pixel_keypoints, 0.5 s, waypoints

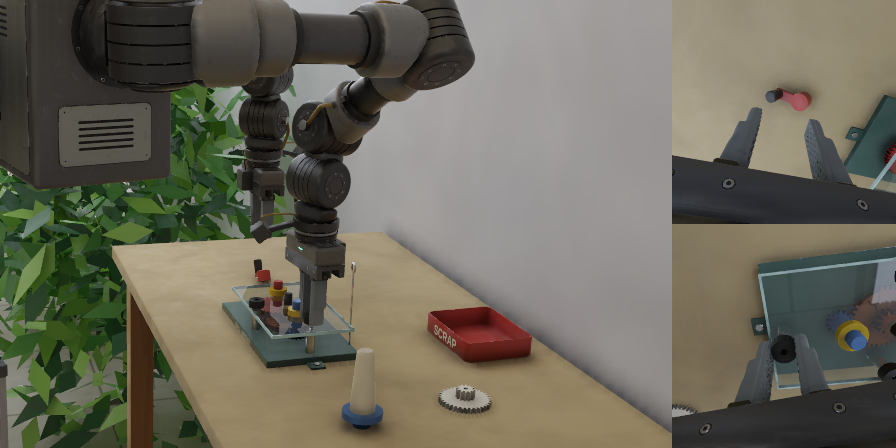R -37 137 1597, -5 96 26, -45 -26 85, 22. L -140 8 1956, -5 97 26, 40 25 -88, 44. Base. Camera 627, 5 -96 -26

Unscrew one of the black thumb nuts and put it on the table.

R492510484487627489489621479 L426416460418519461431507460 B500500500
